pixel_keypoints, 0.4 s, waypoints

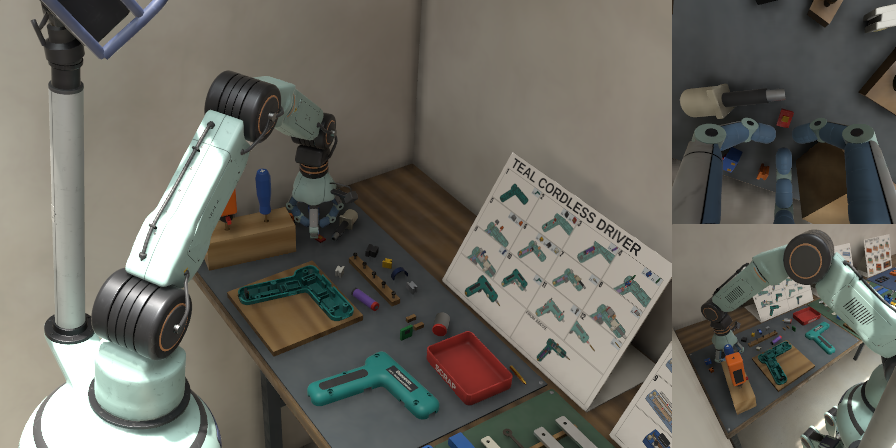R -46 10 2069, 0 80 60, -87 29 -39, 21, tips 0 -19 133, 16 9 132, -16 9 132. Base. Camera 1263, 0 -80 -59

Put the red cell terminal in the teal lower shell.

R478453509488516509469526508t500500500i500500500m500500500 B500500500
